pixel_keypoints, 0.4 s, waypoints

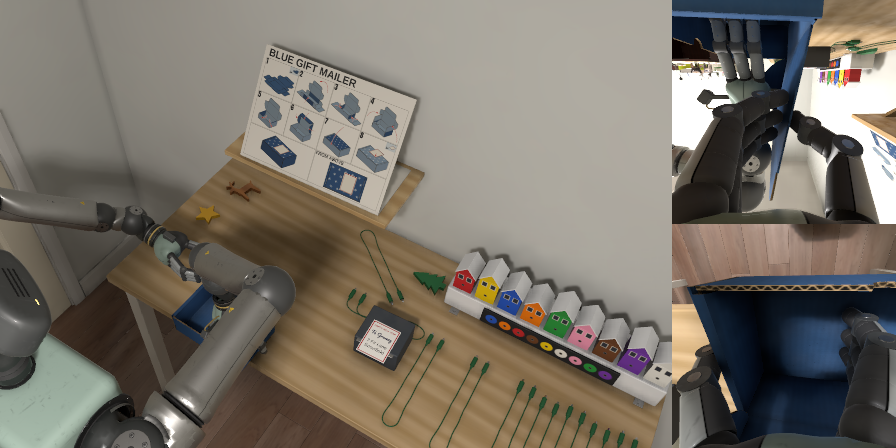R -244 292 1637, 11 72 69, -85 -29 44, 121, tips 0 -71 145, 23 66 148, 0 69 147, -23 70 146. L -329 118 1628, 83 55 -11, 52 -68 52, 2, tips 0 12 142, 23 -4 145, 0 -8 145, -23 -13 145. Base. Camera 2243, 3 -66 -75

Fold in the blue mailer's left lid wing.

R391631508424688505384663506t500500500i500514496m500501500r500498501 L335529501374564500371570502t500485494i500512495m500511496r500508497 B500500500
